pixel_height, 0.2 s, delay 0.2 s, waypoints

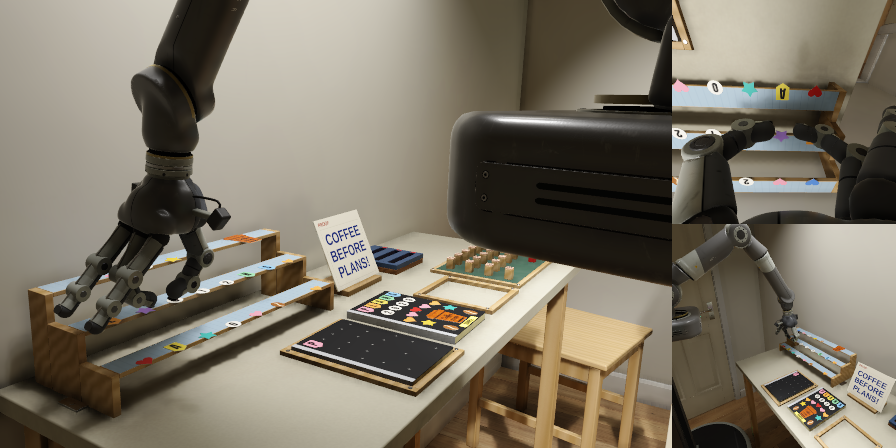R -234 280 802, -11 99 5, -56 -2 -83, 22, tips 0 -23 158, 30 124 157, 0 21 160, -30 125 157. Base. Camera 399, 0 21 98, 100 -2 0

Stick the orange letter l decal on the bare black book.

R114316104500500500501t500500500i500500501m500499500r500500500 B500500500
